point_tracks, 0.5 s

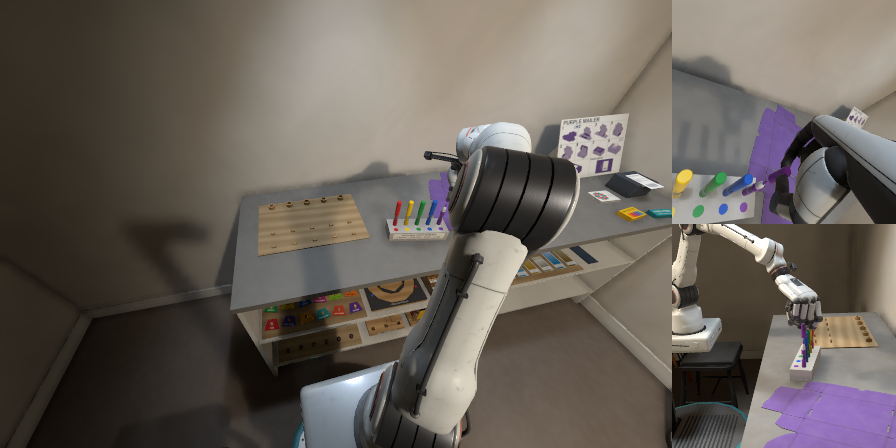R 418 -106 876, 10 72 68, 44 -65 62, 3, tips 25 47 154, 26 80 157, 9 64 89, -14 60 80, -31 59 72. Base. Camera 1520, 0 -72 -69
0: (459.2, 164.2, 0.794)
1: (450.3, 195.6, 0.869)
2: (451.2, 191.9, 0.883)
3: (0.025, 0.047, 0.154)
4: (0.026, 0.080, 0.157)
5: (0.009, 0.064, 0.089)
6: (-0.014, 0.060, 0.080)
7: (-0.031, 0.059, 0.072)
base: (0.000, 0.000, 0.000)

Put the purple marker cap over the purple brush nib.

0: (458.3, 164.7, 0.794)
1: (449.6, 195.8, 0.870)
2: (450.4, 192.7, 0.882)
3: (0.025, 0.052, 0.152)
4: (0.027, 0.075, 0.154)
5: (0.009, 0.063, 0.089)
6: (-0.015, 0.060, 0.080)
7: (-0.030, 0.059, 0.072)
